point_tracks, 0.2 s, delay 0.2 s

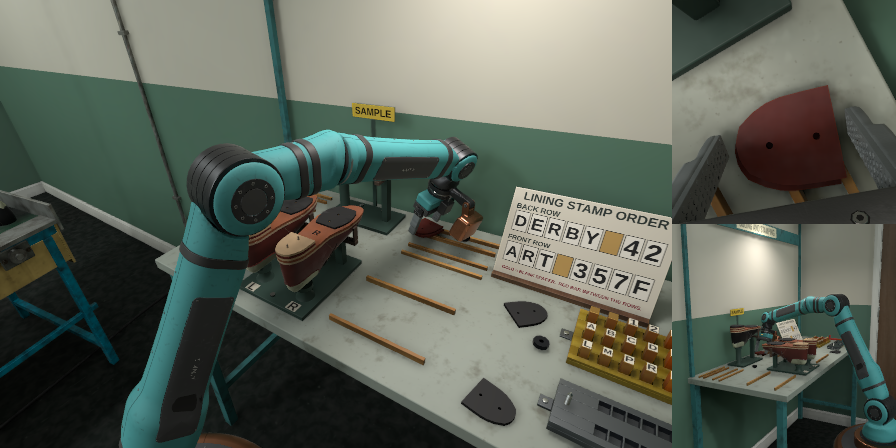R 248 -2 1077, -14 67 73, 79 -37 49, 87. Camera 611, -7 -85 -52
0: (438.3, 190.6, 0.989)
1: (410.6, 229.3, 1.050)
2: (436.5, 215.3, 1.103)

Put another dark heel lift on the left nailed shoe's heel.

0: (438.3, 190.8, 0.989)
1: (413.9, 227.6, 1.057)
2: (433.4, 216.9, 1.097)
